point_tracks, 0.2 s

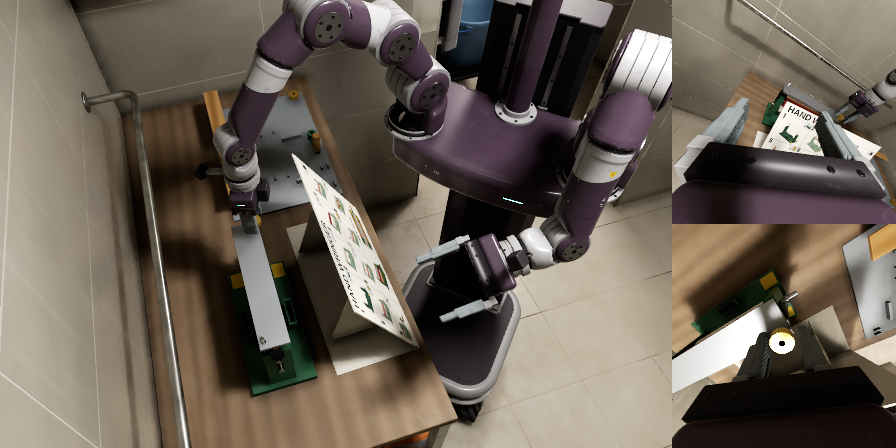R -177 -10 1202, 3 61 79, 4 -79 61, 41. L 167 107 948, -91 38 15, -33 -90 27, 94. Base. Camera 1170, -3 -60 -80
0: (242.9, 181.0, 1.106)
1: (250.2, 230.0, 1.183)
2: (254.0, 207.4, 1.220)
10: (502.5, 260.2, 0.930)
11: (421.7, 255.7, 0.964)
12: (447.6, 318.8, 0.933)
base: (0.000, 0.000, 0.000)

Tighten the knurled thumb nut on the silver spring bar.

0: (243.7, 181.0, 1.105)
1: (251.0, 226.4, 1.188)
2: (253.8, 210.8, 1.213)
10: (502.6, 260.2, 0.930)
11: (421.7, 255.6, 0.964)
12: (447.6, 318.8, 0.933)
